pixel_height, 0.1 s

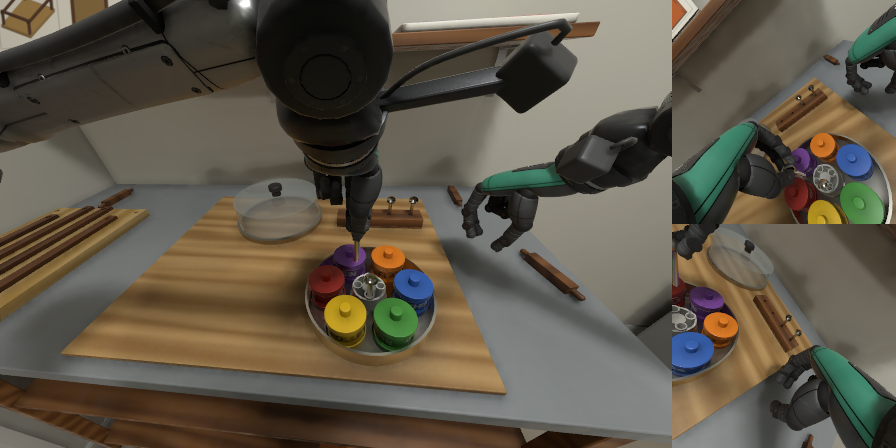R 234 234 284, 1 100 1, -41 -1 91, 23, tips 15 27 124, 23 66 125, 6 66 125, -10 40 66, -22 39 60. L 21 171 234, 0 100 4, -10 4 -99, 2, tips 15 -38 124, 24 -56 125, 6 -55 125, -10 -42 56, -22 -42 51. Base. Camera 329, -2 58 82, 100 4 0

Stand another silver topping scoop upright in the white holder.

R485235095500500500501t500500500i500500500m500500500r500500500l500500500 L357231150498500499498t501490496i499506498m501504498r500500500l500500500 B500500500
